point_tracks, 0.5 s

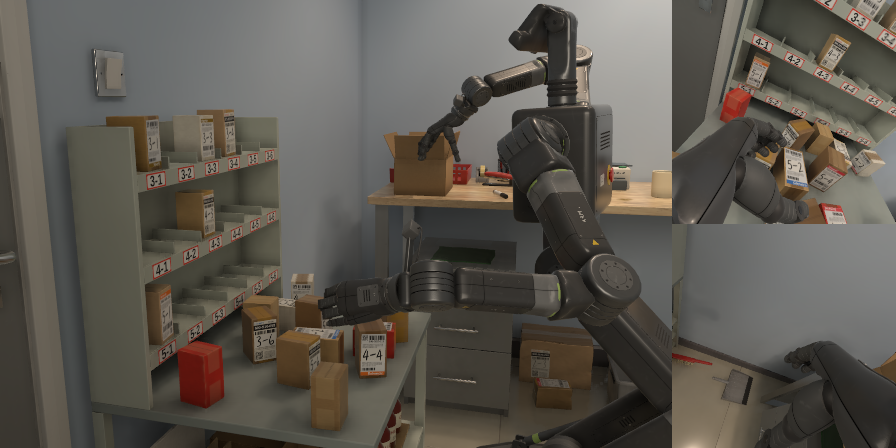R 312 -201 1859, 1 98 19, -86 -9 50, 96, tips 15 -12 123, 21 106 124, 4 106 125, -13 107 122, -28 104 102. L 31 142 1150, -8 29 95, 100 -3 9, 74, tips 15 -2 125, 21 -91 126, 4 -91 125, -12 -91 122, -28 -92 108. Base. Camera 1237, -1 -98 -19
0: (439.1, 116.2, 1.836)
1: (456.4, 157.3, 1.830)
2: (420.3, 155.7, 1.889)
3: (0.015, -0.012, 0.123)
4: (0.021, 0.106, 0.124)
5: (0.004, 0.106, 0.125)
6: (-0.013, 0.107, 0.122)
7: (-0.028, 0.104, 0.102)
10: (359.1, 287.2, 1.035)
11: (376.1, 298.1, 1.154)
12: (326.5, 300.1, 1.146)
13: (0.015, -0.002, 0.125)
14: (0.021, -0.091, 0.126)
15: (0.004, -0.091, 0.125)
16: (-0.012, -0.091, 0.122)
17: (-0.028, -0.092, 0.108)
base: (0.000, 0.000, 0.000)

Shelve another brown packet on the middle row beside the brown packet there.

0: (439.4, 116.3, 1.837)
1: (456.7, 157.3, 1.831)
2: (420.6, 155.8, 1.889)
10: (380.8, 323.4, 1.088)
11: (395.4, 330.2, 1.206)
12: (347.9, 332.2, 1.198)
13: (0.015, -0.002, 0.124)
17: (-0.028, -0.093, 0.108)
